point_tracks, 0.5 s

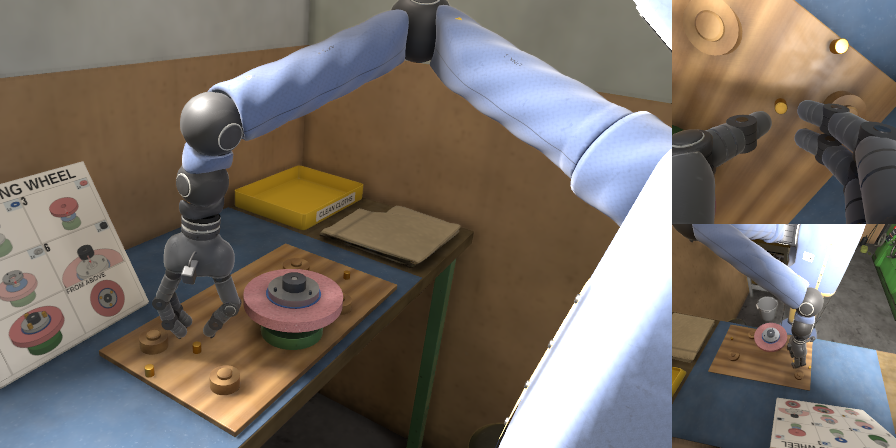R -239 171 943, -14 90 42, -99 -15 -1, 23, tips 0 -24 176, 15 22 178, -15 22 178. Base. Camera 632, 7 -91 -42
0: (198.3, 262.1, 0.893)
1: (208.1, 324.8, 0.944)
2: (183.0, 321.0, 0.943)
3: (0.000, -0.024, 0.176)
4: (0.015, 0.022, 0.178)
5: (-0.015, 0.022, 0.178)
base: (0.000, 0.000, 0.000)

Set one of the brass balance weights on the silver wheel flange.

0: (199.3, 265.6, 0.896)
1: (209.1, 328.0, 0.947)
2: (183.8, 324.1, 0.946)
3: (0.000, -0.024, 0.177)
5: (-0.015, 0.023, 0.178)
